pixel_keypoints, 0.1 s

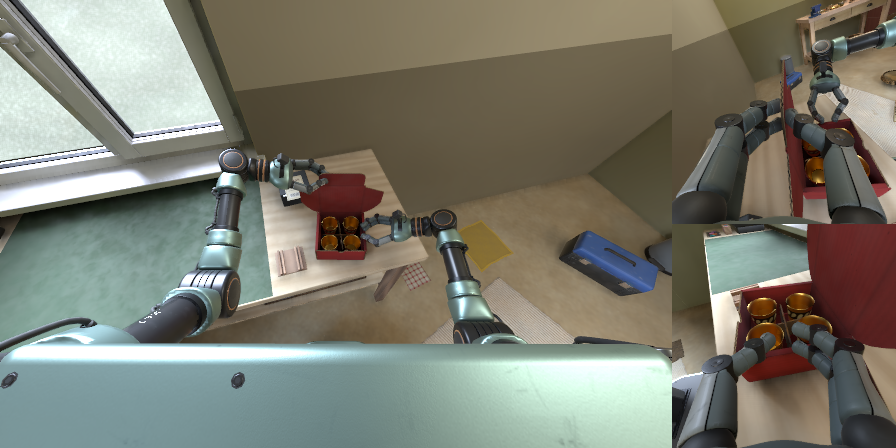R 99 24 745, -90 9 42, 16 -84 52, 18, tips 0 -18 145, 12 17 147, -12 16 147. L -38 -132 647, 96 7 27, 0 97 -24, 0, tips 0 8 145, 12 -8 147, -12 -5 146. Base. Head 0 57. Camera 737, 0 -53 -85

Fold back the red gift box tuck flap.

R565506504528519501529501508t500500500i500500500m500504502 L444429499486439503486429498t500479488i500519491m500515493 B500500500
